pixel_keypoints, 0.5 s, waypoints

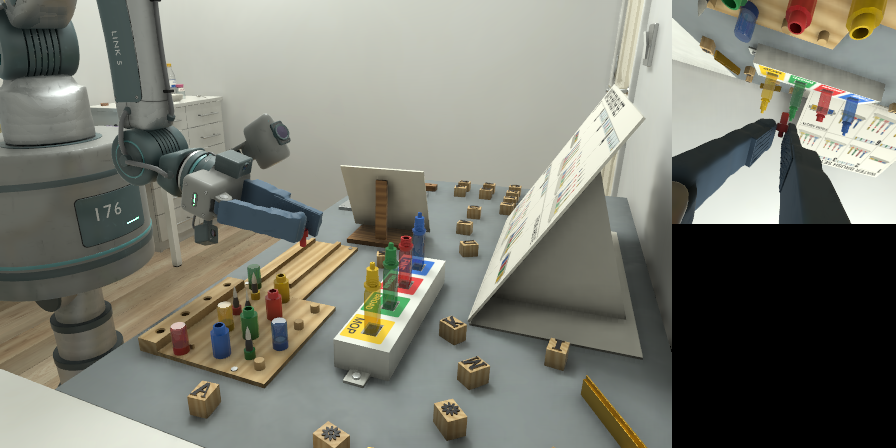R -33 -1 595, 88 38 -29, 42 -33 85, 12. Base. Camera 336, -2 -94 -34

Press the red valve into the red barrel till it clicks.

R484422536562478543569469535 B500500500
